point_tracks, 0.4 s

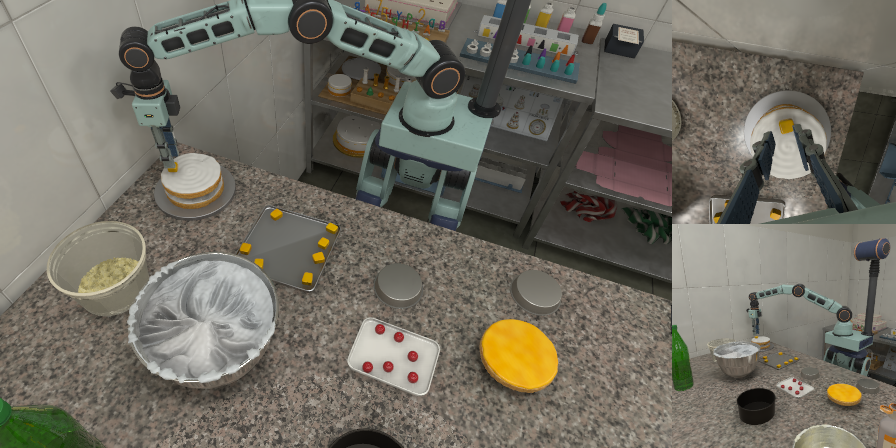R -409 -171 1164, -3 65 76, -2 -76 65, 32. Base. Camera 1784, 3 -65 -76
0: (156.6, 113.6, 1.073)
1: (166.9, 160.8, 1.147)
2: (171.2, 146.7, 1.181)
base: (0.000, 0.000, 0.000)

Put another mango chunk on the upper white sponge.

0: (173.9, 127.3, 1.036)
1: (182.7, 175.0, 1.111)
2: (188.3, 160.0, 1.145)
